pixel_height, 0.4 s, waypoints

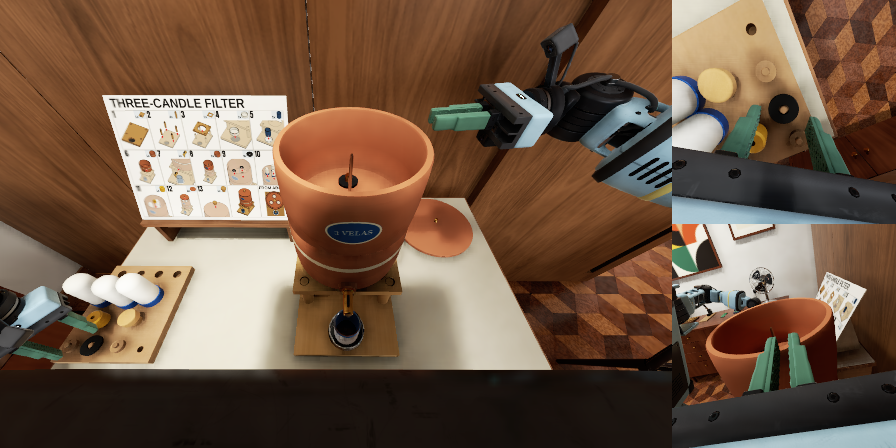R 157 163 338, -100 6 -2, -2 0 100, 11. L -533 499 104, 10 99 -7, -61 1 -79, 50. Base. Head 0 51. Camera 556, 0 78 63, 100 0 0

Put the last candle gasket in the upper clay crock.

R439118394 L088343018500500500500
